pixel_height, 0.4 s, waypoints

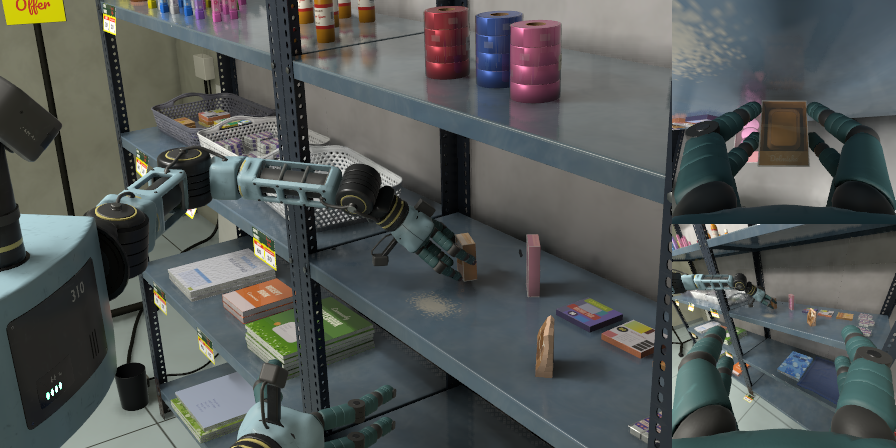R -44 529 853, 43 8 90, 90 4 -44, 112, tips 19 -66 131, 19 66 131, -19 66 131, -19 -66 131. L 168 663 1494, 75 66 9, -12 0 99, 44, tips 19 30 131, 19 -30 131, -19 -31 131, -19 31 131. Camera 707, -2 36 93, 100 7 0

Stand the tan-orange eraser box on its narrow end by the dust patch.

R326396178500500500500 L456263034499500505499t500501500i500500500m500509499r500493499
